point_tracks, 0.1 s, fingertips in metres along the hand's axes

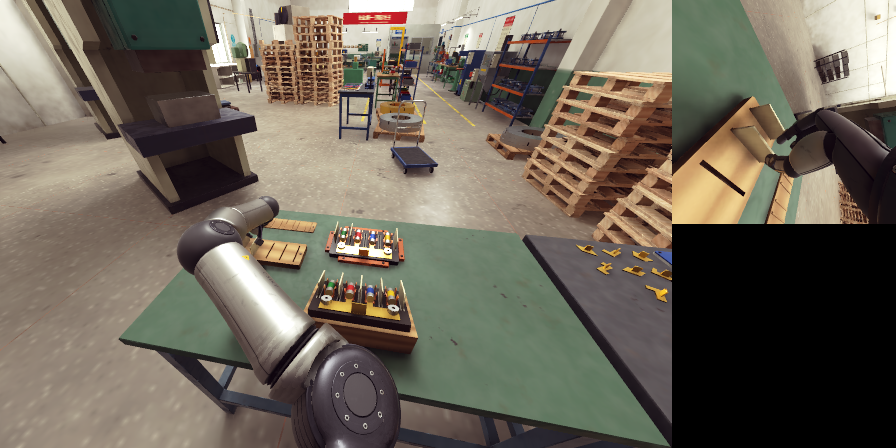R -287 45 792, 4 56 83, -97 -19 17, 10, tips 12 23 104, 13 55 105, 5 36 62, -9 34 56. Base. Head -80 38. Camera 1457, 0 -79 -62
0: (240.6, 215.9, 0.692)
1: (257.5, 236.6, 0.789)
2: (249.9, 234.9, 0.794)
3 thumb: (0.012, 0.023, 0.104)
4 index: (0.013, 0.055, 0.105)
5 middle: (0.005, 0.036, 0.062)
6 ring: (-0.009, 0.034, 0.056)
base: (0.000, 0.000, 0.000)
head: (-1.396, 0.662)

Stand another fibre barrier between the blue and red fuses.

0: (242.4, 221.6, 0.706)
1: (258.7, 241.2, 0.803)
2: (251.2, 239.5, 0.808)
3 thumb: (0.012, 0.023, 0.105)
5 middle: (0.005, 0.035, 0.062)
